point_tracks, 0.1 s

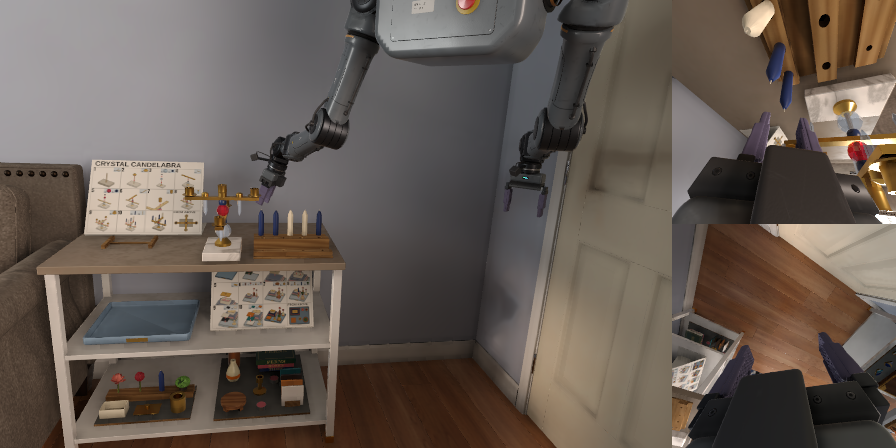R 605 -44 1431, -5 97 24, 77 19 -61, 94. L -267 -89 1613, -42 84 34, -31 22 -93, 39. Base. Camera 1225, 5 -97 -24
0: (527.6, 172.4, 1.401)
1: (504.3, 206.4, 1.465)
2: (540.5, 212.4, 1.396)
10: (274.2, 169.7, 1.572)
11: (258.2, 200.1, 1.586)
12: (265.6, 197.4, 1.640)
base: (0.000, 0.000, 0.000)

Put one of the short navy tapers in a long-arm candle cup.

0: (527.6, 172.4, 1.401)
1: (504.3, 206.4, 1.465)
2: (540.4, 212.4, 1.396)
10: (277.2, 171.1, 1.568)
11: (262.2, 202.2, 1.581)
12: (270.1, 199.6, 1.635)
